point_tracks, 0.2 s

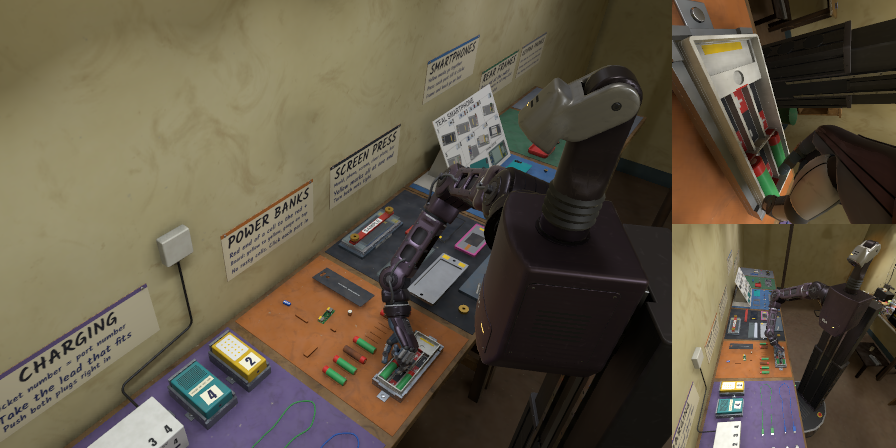R 133 333 1225, -48 86 16, 74 50 -44, 15, tips 13 20 105, 12 59 106, 5 36 61, -8 34 55, -18 33 48. Base. Camera 1885, 2 -79 -62
0: (416.9, 321.5, 1.205)
1: (385.4, 359.1, 1.232)
2: (396.9, 368.1, 1.217)
3: (0.013, 0.020, 0.105)
4: (0.012, 0.059, 0.106)
5: (0.005, 0.036, 0.061)
6: (-0.008, 0.034, 0.055)
7: (-0.018, 0.033, 0.048)
base: (0.000, 0.000, 0.000)

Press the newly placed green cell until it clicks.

0: (419.8, 322.7, 1.190)
1: (386.6, 356.7, 1.230)
2: (396.1, 367.1, 1.210)
4: (0.012, 0.058, 0.106)
7: (-0.018, 0.033, 0.049)
